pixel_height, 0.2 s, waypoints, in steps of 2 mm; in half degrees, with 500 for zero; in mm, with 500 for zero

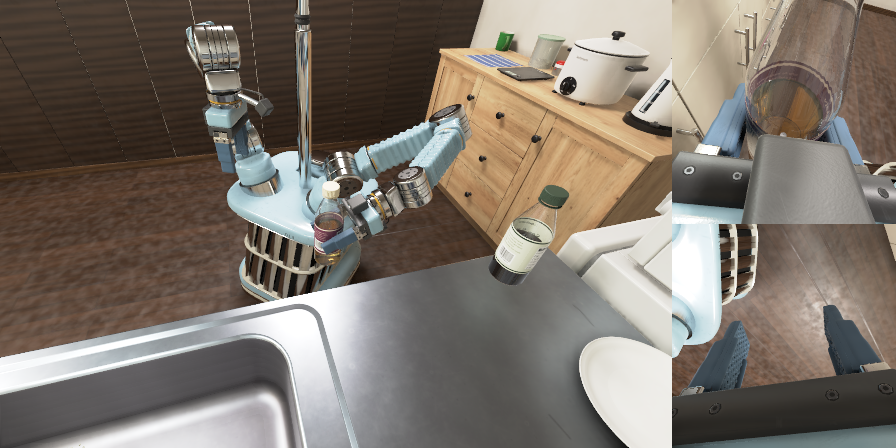R -208 374 632, -1 100 0, -14 0 -99, 70. L -5 472 490, -86 37 -34, -37 0 93, 60. Camera 1243, 3 66 75, 100 -5 0

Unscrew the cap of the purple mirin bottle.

R257165430499526499500 L307233370501531499493
